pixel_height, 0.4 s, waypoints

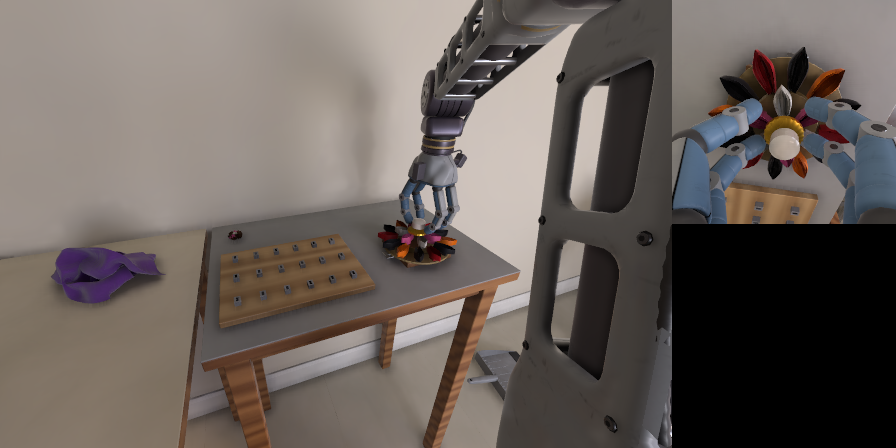R 195 274 532, 0 100 1, 54 1 -84, 36, tips 18 -26 147, 18 26 147, -18 26 147, -18 -26 146. Base. Head -19 28. Camera 344, 0 47 88, 100 0 0

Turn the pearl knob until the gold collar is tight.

R417219071500395499501t500501500i500499500m500499500r500501500 B500500500
